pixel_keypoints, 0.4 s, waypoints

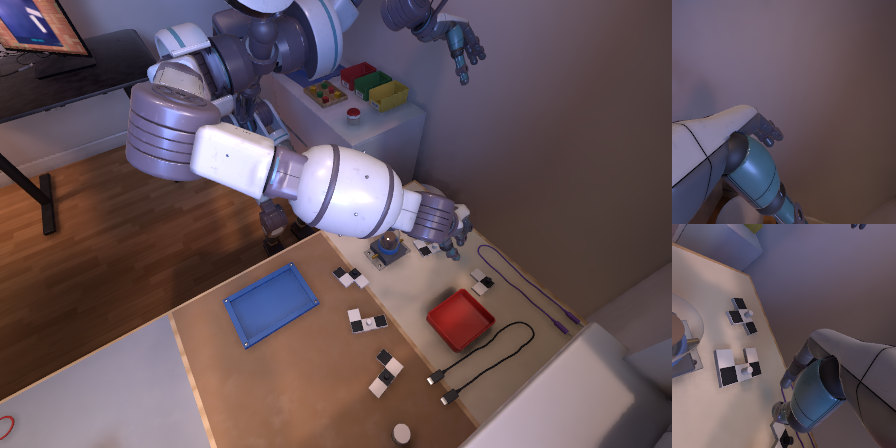R 304 58 780, 43 70 58, 49 -71 50, 12, tips 21 35 153, 23 80 155, 9 54 93. L 359 -418 829, 60 71 36, -50 69 -53, 119, tips 21 14 152, 30 -130 154, 6 -130 154. Base. Camera 720, -3 -62 -78

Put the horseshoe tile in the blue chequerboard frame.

R591471530601528531605510537t500499500i500500500m499500500 L612201500 B500500500
